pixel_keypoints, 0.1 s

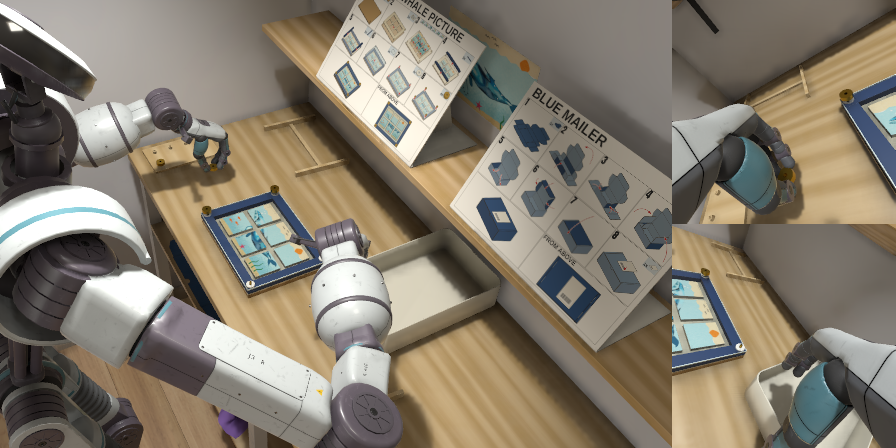R 22 121 1644, -6 73 68, 41 -61 68, 110, tips 22 -7 153, 34 123 155, 9 123 155. L -353 -170 1999, -6 73 68, -75 42 -52, 15, tips 21 -41 153, 34 -77 155, 8 -75 154. Base. Camera 1342, 5 -73 -68

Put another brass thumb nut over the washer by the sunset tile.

R512520500498601501519549498t500500500i500500500m500500500 L388369481387423484393419480t501490497i499507497m500504498 B500500500
